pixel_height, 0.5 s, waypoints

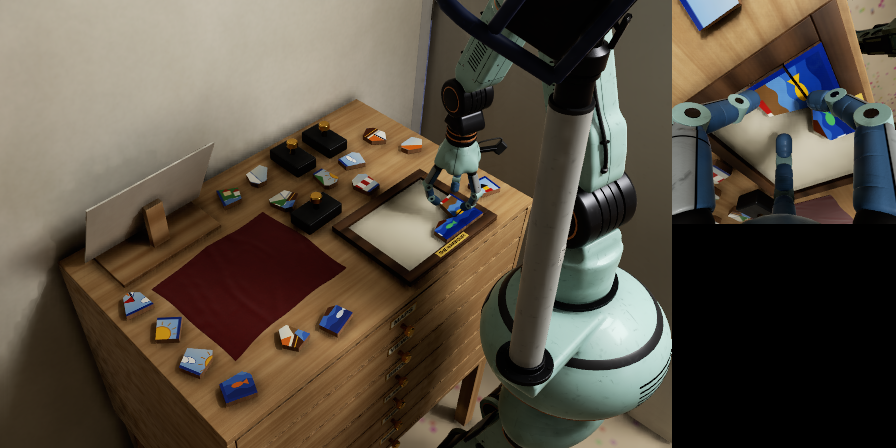R 247 975 1121, 0 100 -1, -30 -1 -96, 51, tips 0 -34 147, 29 16 146, -29 17 146. Base. Camera 1027, 0 69 73, 100 0 0

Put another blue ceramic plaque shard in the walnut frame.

R391242055500497500503t500500500i502501500m499500500 B500500500
